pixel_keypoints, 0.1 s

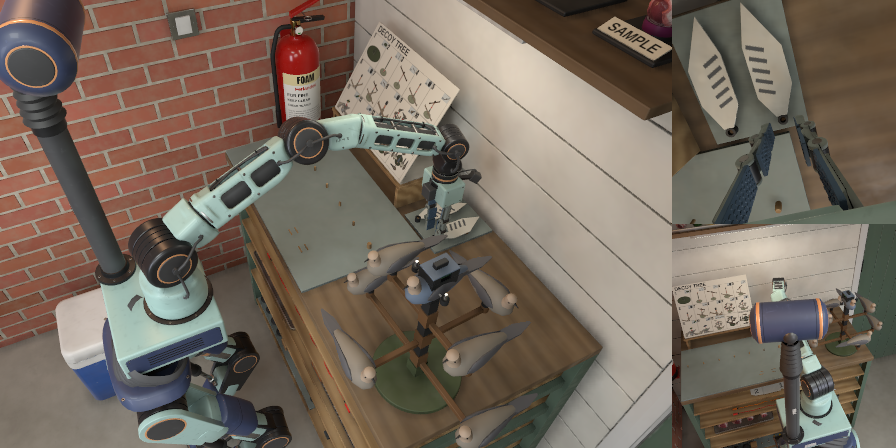R 263 9 1425, 0 70 72, 44 64 -62, 32. Base. Camera 1092, 0 -70 -72

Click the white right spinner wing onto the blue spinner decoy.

R602463512591503511602521512 B500500500
